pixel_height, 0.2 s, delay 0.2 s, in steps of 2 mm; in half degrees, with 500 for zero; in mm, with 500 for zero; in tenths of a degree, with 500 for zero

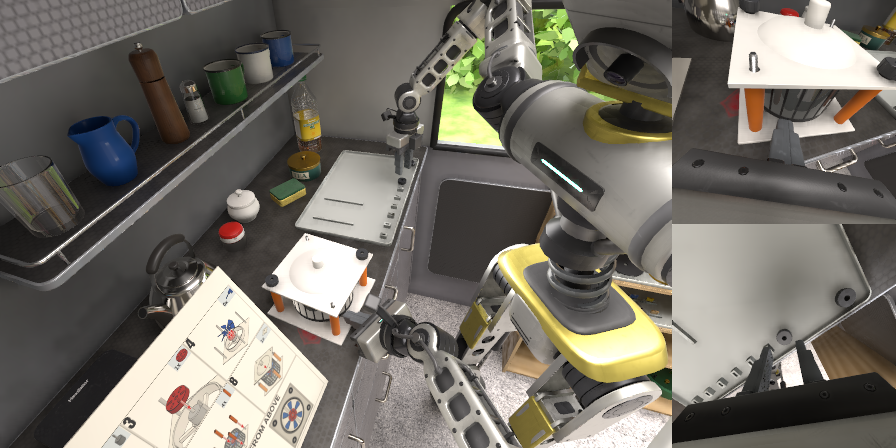R 157 567 879, 0 100 0, 70 0 71, 33. L -17 611 401, -61 50 61, 71 1 70, 0. Base. Camera 1491, -5 66 75, 100 8 0

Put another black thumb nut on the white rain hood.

R402167460500500500500 L351321434498499497500 B500500500
